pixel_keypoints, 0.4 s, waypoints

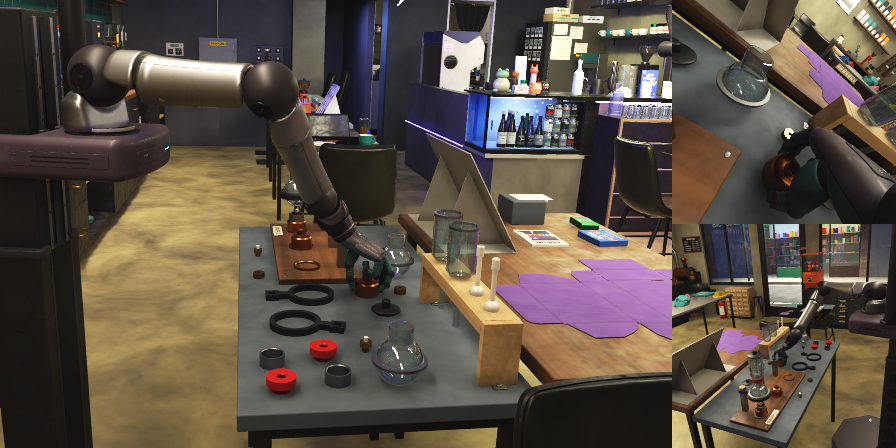R 70 142 1507, -3 96 26, 100 1 7, 47, tips 15 16 124, 23 77 125, 6 80 125, -9 40 59, -21 41 53. Base. Camera 544, 3 -97 -26

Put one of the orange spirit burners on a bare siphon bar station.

R523498497510572497532572497t502531492i498483496m500484496r499501498l500501497 B500500500
